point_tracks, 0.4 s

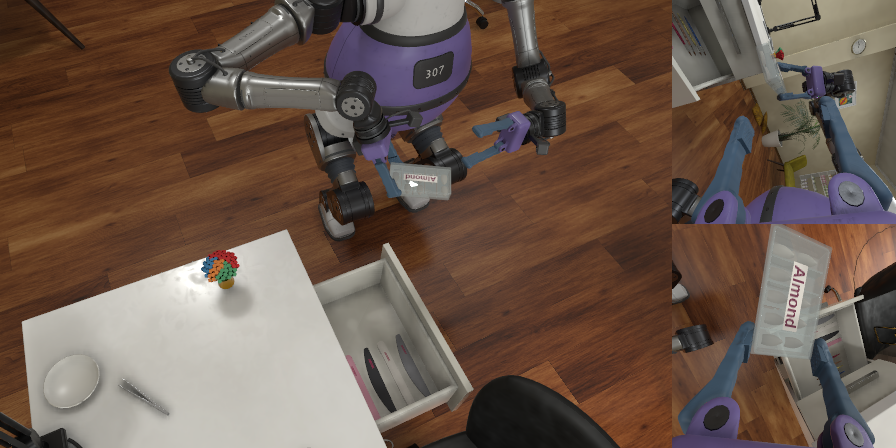R 123 -99 1054, 41 65 63, -17 74 -65, 68. L 304 -169 1099, -90 35 -26, 2 -57 -82, 82. Camera 1204, 2 -56 -83
0: (372.9, 132.2, 0.978)
1: (395.5, 162.3, 1.083)
2: (391.7, 190.6, 1.026)
10: (517.9, 129.3, 1.130)
11: (480.0, 128.9, 1.056)
12: (468.3, 161.3, 1.141)

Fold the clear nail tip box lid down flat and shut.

0: (374.4, 138.8, 0.985)
1: (397.8, 175.7, 1.078)
2: (383.5, 199.2, 1.029)
10: (549.1, 113.8, 1.136)
11: (514.7, 109.1, 1.055)
12: (498.2, 148.3, 1.154)
